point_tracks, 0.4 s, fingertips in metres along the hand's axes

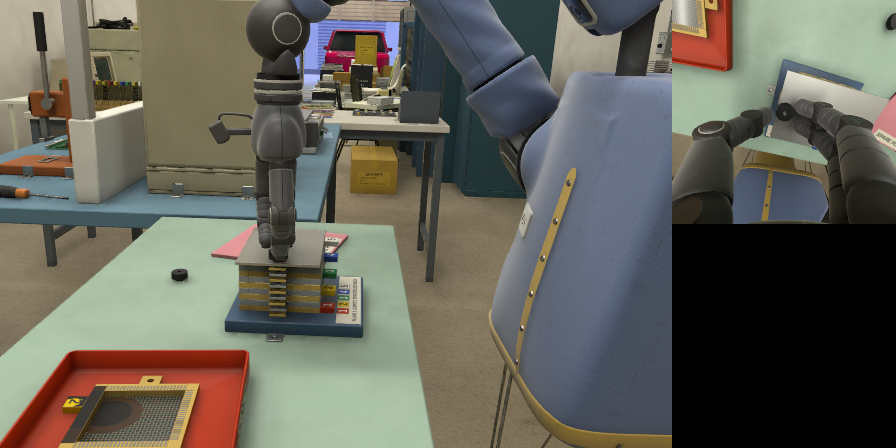R -76 18 788, -3 96 29, -17 -29 94, 27, tips 0 -25 176, 15 24 178, -15 24 178. Base. Camera 379, 3 -96 -29
0: (277.4, 146.7, 0.753)
1: (278.9, 242.3, 0.766)
2: (276.1, 231.3, 0.810)
3 thumb: (0.000, -0.025, 0.176)
4 index: (0.015, 0.024, 0.178)
5 middle: (-0.015, 0.024, 0.178)
base: (0.000, 0.000, 0.000)

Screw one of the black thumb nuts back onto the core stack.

0: (278.8, 146.6, 0.754)
1: (292.5, 240.0, 0.776)
2: (265.2, 233.1, 0.801)
